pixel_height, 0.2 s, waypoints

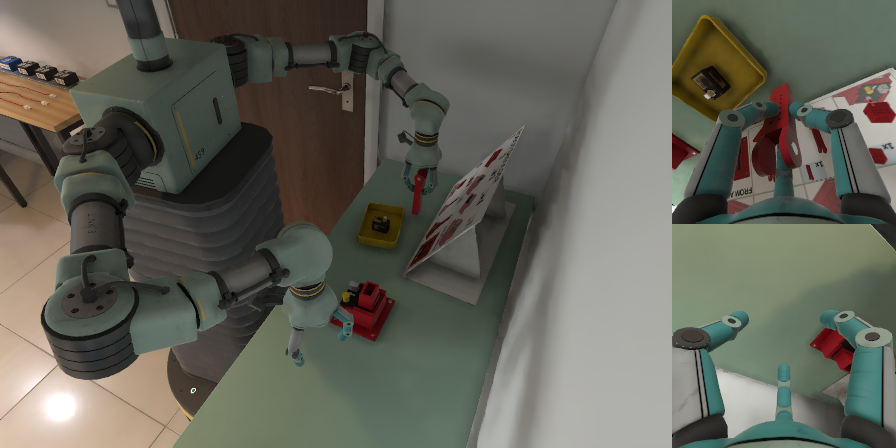R -62 701 433, 0 100 0, 46 0 89, 89, tips 0 -52 147, 46 26 147, -46 26 147. L 213 751 935, 0 100 -1, 45 0 90, 17, tips 0 16 146, 14 -8 147, -16 -9 146. Base. Camera 860, -2 69 73, 100 3 0

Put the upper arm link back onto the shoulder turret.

R313336159500500500501t500500500i500500500m500500500 L412195128499500501485t500494498i491505495m508504496 B500500500
